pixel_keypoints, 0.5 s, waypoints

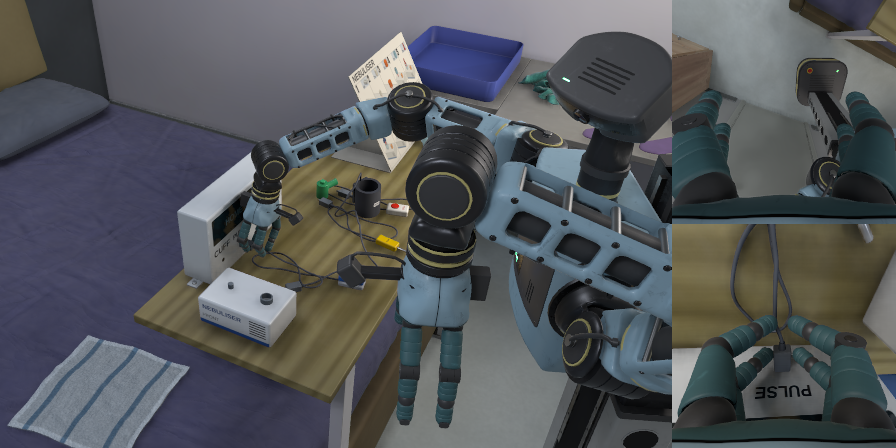R -173 49 1435, -18 80 57, -41 47 -78, 9, tips 19 -13 130, 19 11 129, -19 17 130, -19 -19 130. L 88 139 663, -4 81 58, 6 -58 81, 112, tips 19 66 131, 19 -66 131, -19 -66 131, -19 66 131. Base. Camera 932, 4 -81 -58

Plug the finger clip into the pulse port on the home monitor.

R428465500430520511413542488t499479501i500518501m500513501r500489500 L601567500582634500588778500 B500500500
